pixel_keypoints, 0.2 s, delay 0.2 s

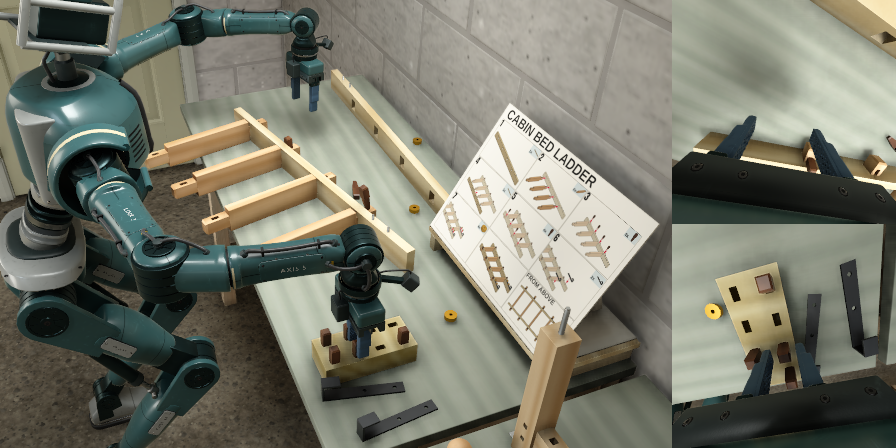R 39 204 1207, 0 79 61, 35 57 -75, 32. L -83 -325 1838, -3 81 58, 56 50 -66, 75. Base. Camera 964, 0 -80 -60

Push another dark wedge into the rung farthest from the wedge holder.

R522598500519668490524680510 L468250500 B500500500
